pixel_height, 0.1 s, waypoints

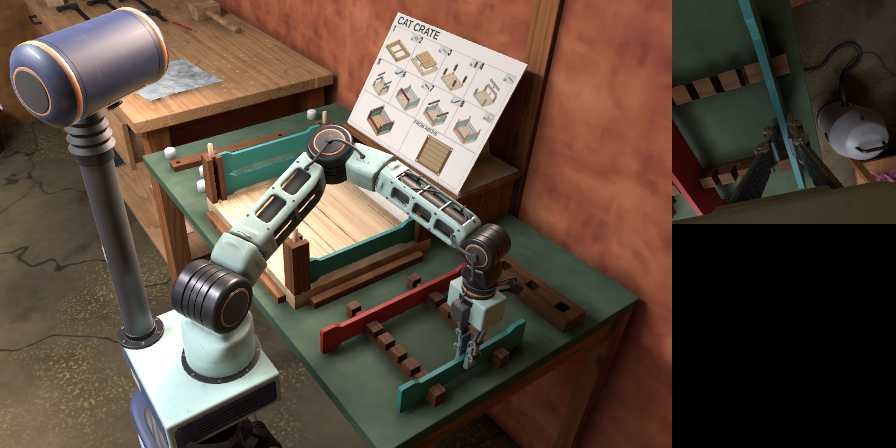R 268 941 848, 0 100 0, 55 0 -84, 10. Base. Camera 1001, 0 58 81, 100 0 0

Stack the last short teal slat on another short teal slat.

R467346086500500500490 B500499500
